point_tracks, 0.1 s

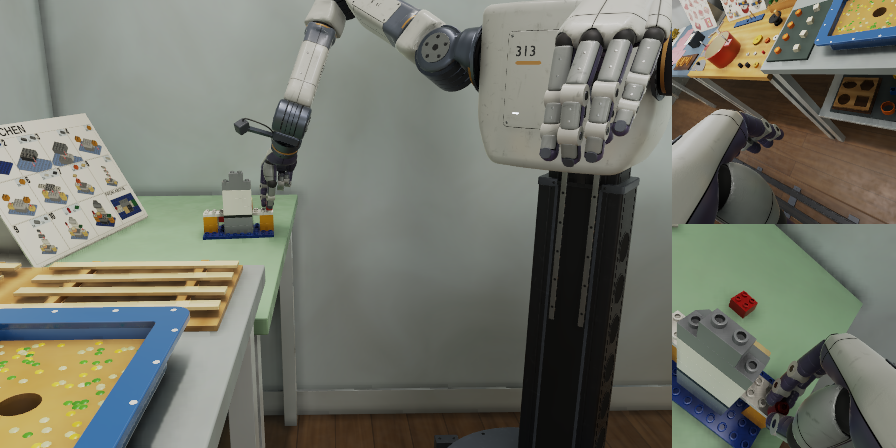R -157 -52 1389, -11 98 18, -27 -21 94, 6, tips 14 34 124, 23 52 126, 6 57 124, -10 43 56, -22 42 51. L 207 -72 504, 1 96 27, 64 -21 74, 96, tips 15 12 123, 21 -106 124, 4 -106 125, -13 -107 122, -28 -104 102. Base. Camera 1150, -1 -96 -26
0: (272.0, 148.8, 1.367)
1: (268.1, 201.7, 1.377)
2: (266.3, 199.7, 1.401)
3: (0.014, 0.034, 0.124)
4: (0.023, 0.052, 0.126)
5: (0.006, 0.057, 0.124)
6: (-0.010, 0.043, 0.056)
7: (-0.022, 0.042, 0.051)
10: (597.7, -16.2, 0.471)
11: (603.1, 130.4, 0.547)
12: (556.8, 145.0, 0.460)
13: (0.015, 0.012, 0.123)
14: (0.021, -0.106, 0.124)
15: (0.004, -0.106, 0.125)
16: (-0.013, -0.107, 0.122)
17: (-0.028, -0.104, 0.102)
base: (0.000, 0.000, 0.000)

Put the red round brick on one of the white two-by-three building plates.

0: (270.4, 153.3, 1.363)
1: (268.3, 205.9, 1.382)
2: (266.9, 204.0, 1.401)
3: (0.018, 0.058, 0.115)
4: (0.020, 0.040, 0.121)
5: (0.006, 0.045, 0.119)
7: (-0.021, 0.042, 0.050)
10: (594.2, -16.5, 0.473)
11: (600.5, 129.8, 0.548)
12: (553.9, 144.3, 0.462)
